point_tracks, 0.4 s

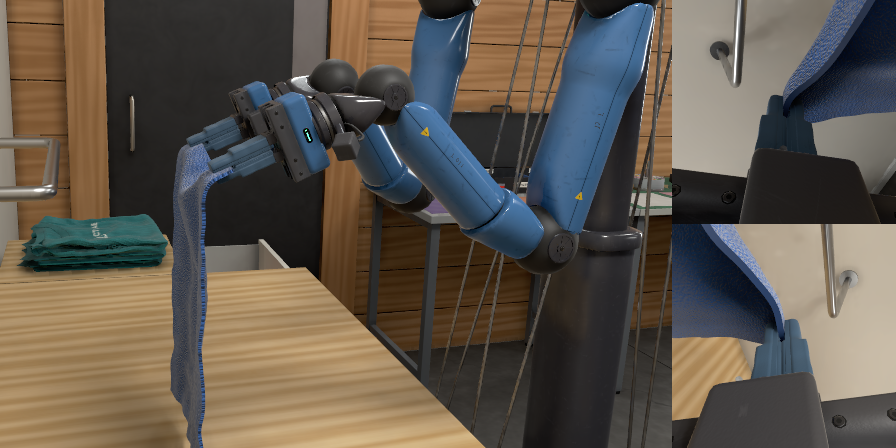R -200 -115 1111, -89 43 -19, -35 -88 -33, 3. L -136 -65 914, -88 43 -20, 35 87 34, 3. Base. Camera 1384, 4 -97 -23
0: (271.6, 110.7, 1.133)
1: (200.1, 150.9, 1.114)
2: (193.5, 136.3, 1.107)
10: (310.1, 127.7, 0.937)
11: (224.6, 177.3, 0.918)
12: (216.8, 159.8, 0.910)
base: (0.000, 0.000, 0.000)

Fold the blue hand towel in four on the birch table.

0: (271.3, 110.1, 1.132)
1: (199.4, 149.6, 1.114)
2: (193.7, 137.0, 1.107)
10: (310.2, 127.5, 0.937)
11: (224.1, 176.0, 0.917)
12: (217.4, 160.9, 0.910)
base: (-0.042, -0.010, -0.130)
